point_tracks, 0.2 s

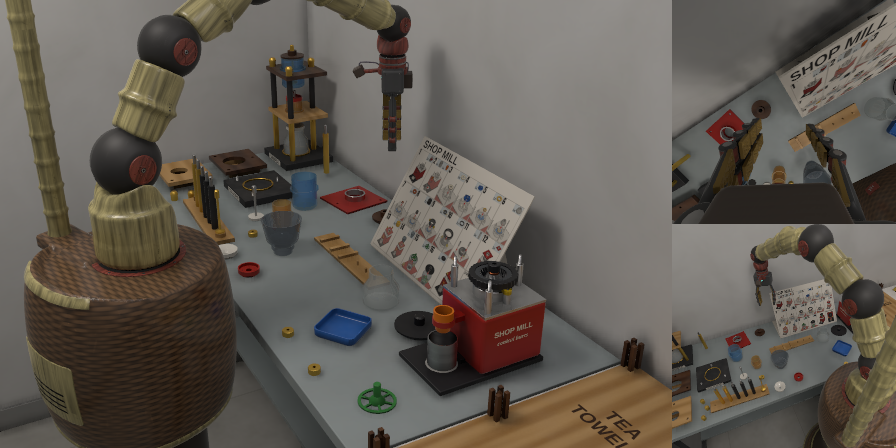R 137 -210 1938, 2 91 42, -5 42 -90, 70. Camera 907, -2 -90 -43
0: (391.4, 89.1, 1.888)
1: (390.8, 131.2, 1.979)
2: (391.3, 143.2, 1.897)

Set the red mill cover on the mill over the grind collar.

0: (381.8, 89.1, 1.939)
1: (382.4, 129.9, 2.031)
2: (380.6, 141.7, 1.950)
